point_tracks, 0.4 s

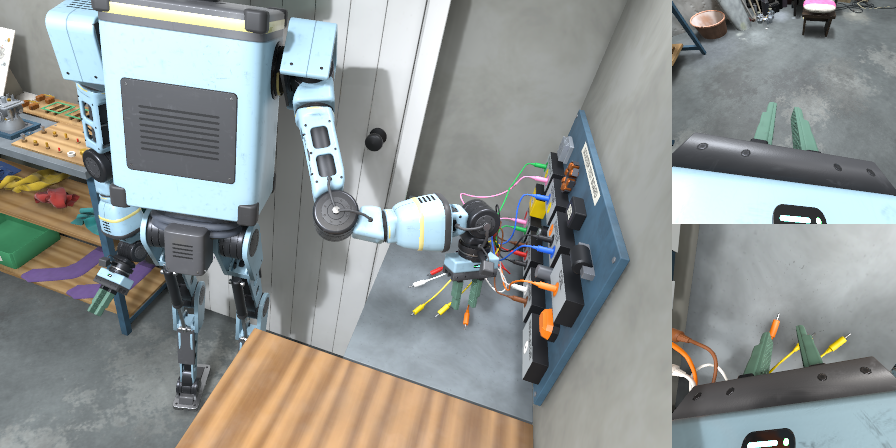R 296 181 1080, -5 92 38, -96 6 -28, 34. L -720 259 1402, -39 86 -33, -86 -21 47, 22. Base. Camera 1598, 11 -81 -58
0: (471.5, 254.7, 1.035)
1: (473.3, 300.1, 1.088)
2: (452.7, 302.6, 1.073)
10: (116.9, 273.5, 1.442)
11: (90.7, 307.2, 1.412)
12: (99.3, 311.3, 1.392)
base: (0.000, 0.000, 0.000)

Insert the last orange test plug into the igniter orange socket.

0: (473.8, 258.5, 1.045)
1: (476.3, 303.7, 1.096)
2: (456.0, 306.5, 1.081)
10: (116.9, 273.4, 1.442)
11: (90.8, 307.1, 1.412)
12: (99.4, 311.2, 1.392)
